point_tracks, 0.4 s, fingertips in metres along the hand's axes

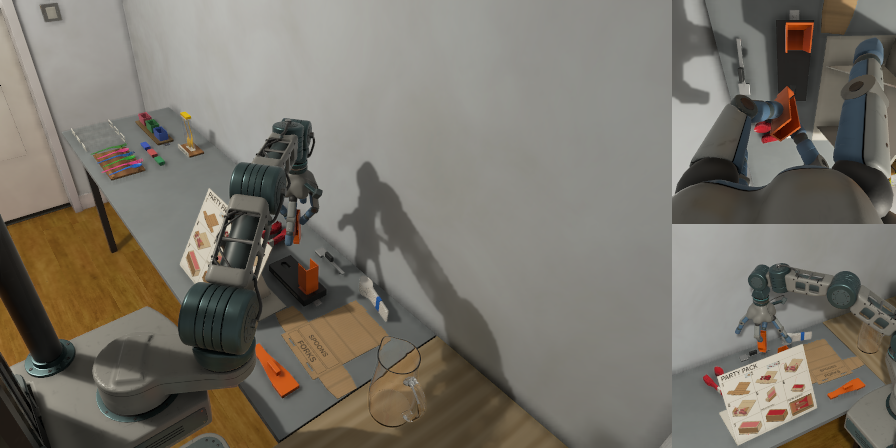R -109 -15 1356, -4 80 60, -99 -10 8, 12, tips 0 -15 157, 109 0 150, 0 17 157, -98 0 156. Base. Camera 1012, 4 -80 -60
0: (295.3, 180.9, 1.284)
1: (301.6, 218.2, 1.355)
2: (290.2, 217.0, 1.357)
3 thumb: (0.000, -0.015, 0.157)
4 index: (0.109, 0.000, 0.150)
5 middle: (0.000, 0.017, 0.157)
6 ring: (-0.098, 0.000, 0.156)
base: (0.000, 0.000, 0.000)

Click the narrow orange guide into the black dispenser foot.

0: (286.9, 191.9, 1.314)
1: (291.4, 226.7, 1.388)
2: (284.5, 227.8, 1.383)
3 thumb: (0.000, -0.004, 0.151)
5 middle: (0.000, -0.001, 0.148)
6 ring: (-0.097, 0.000, 0.156)
